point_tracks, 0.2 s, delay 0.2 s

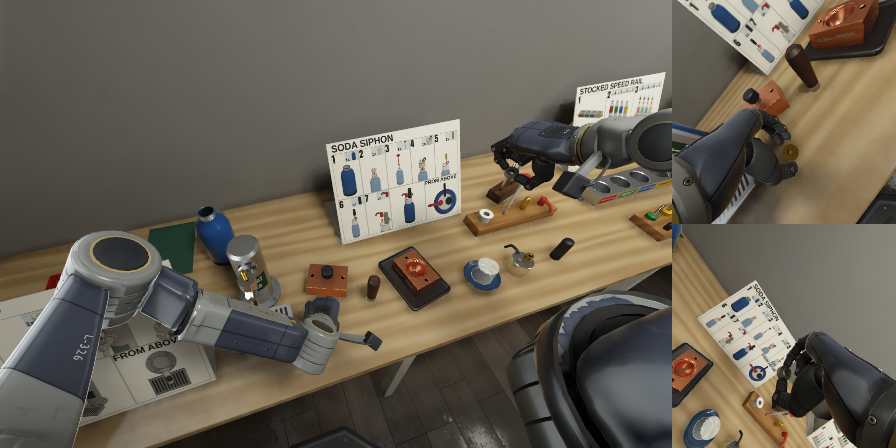R 320 -92 545, 11 38 92, -54 -75 38, 9, tips 17 30 106, 18 62 108, 6 45 64, -10 42 58, -22 41 52. L -14 250 715, 0 66 75, -7 75 -65, 35, tips 14 -21 125, 24 -72 126, 6 -71 125, -10 -41 57, -22 -40 52. Base. Head -17 49. Camera 726, 0 -66 -75
0: (543.4, 129.5, 0.434)
1: (514.7, 178.6, 0.539)
2: (502.9, 167.9, 0.550)
3: (0.017, 0.030, 0.106)
4: (0.018, 0.062, 0.108)
5: (0.006, 0.045, 0.064)
6: (-0.010, 0.042, 0.058)
7: (-0.022, 0.041, 0.052)
10: (328.6, 304.2, 0.625)
11: (328.4, 338.0, 0.697)
12: (330.3, 315.6, 0.733)
13: (0.014, -0.021, 0.125)
14: (0.024, -0.072, 0.126)
15: (0.006, -0.071, 0.125)
16: (-0.010, -0.041, 0.057)
17: (-0.022, -0.040, 0.052)
base: (0.000, 0.000, 0.000)
head: (-0.302, 0.849)

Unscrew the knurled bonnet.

0: (543.5, 129.4, 0.434)
1: (514.1, 177.9, 0.539)
2: (503.6, 168.4, 0.549)
3: (0.017, 0.031, 0.105)
4: (0.019, 0.057, 0.106)
7: (-0.021, 0.041, 0.052)
10: (326.2, 287.2, 0.572)
11: (325.8, 328.2, 0.641)
12: (328.9, 300.7, 0.683)
13: (0.015, -0.017, 0.125)
14: (0.024, -0.077, 0.125)
15: (0.006, -0.076, 0.125)
16: (-0.010, -0.040, 0.064)
17: (-0.021, -0.039, 0.058)
head: (-0.299, 0.848)
